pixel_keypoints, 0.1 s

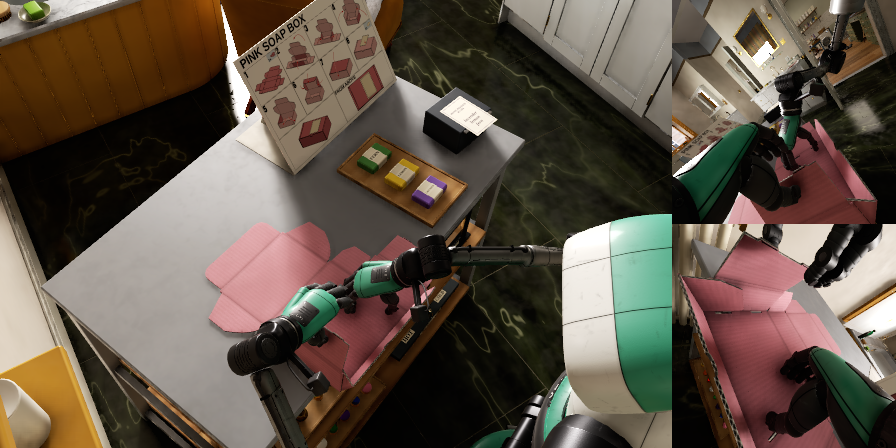R 69 169 1299, 1 56 83, -99 -9 7, 58, tips 15 10 124, 21 83 125, 4 83 125, -12 83 122, -27 85 109. L -3 175 1140, 24 31 92, -56 82 -13, 51, tips 14 -14 125, 21 -80 125, 4 -80 125, -12 -80 122, -27 -82 109. Base. Camera 1904, -1 -59 -81

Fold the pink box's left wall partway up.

R536587511549632511519628510t503510501i500493500r500501500 L484603482487657479503608488t500498500i500499500m500501500r500500500 B500500500
